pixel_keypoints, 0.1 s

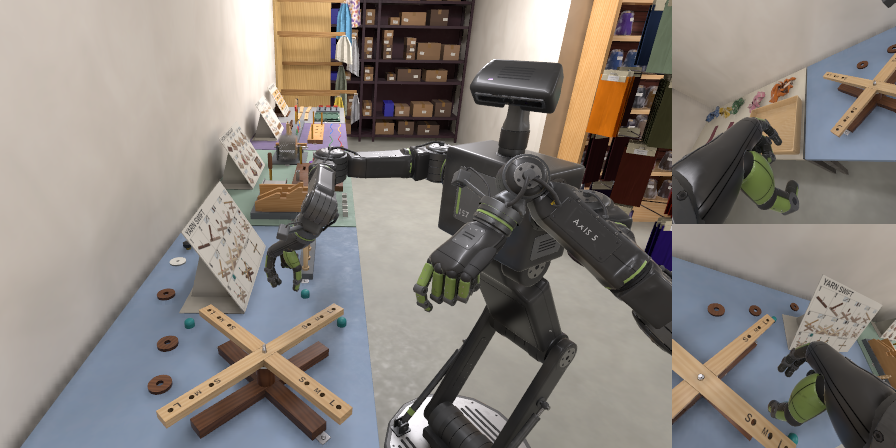R -120 141 1026, 6 95 31, -83 -13 54, 44, tips 15 17 124, 24 76 126, 7 76 126, -10 40 66, -21 39 60. L 174 125 685, -2 91 41, 87 -19 46, 38, tips 15 -11 114, 15 -83 115, 6 -43 74, -10 -40 66, -21 -39 59. Base. Camera 772, 1 -91 -42

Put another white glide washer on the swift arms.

R445483536463554534445552528t500500500i500500500m500499500r500500500l500500500 L618514499622608501593624497t500500500i500500500m500500499r500501500l500500500 B500500500
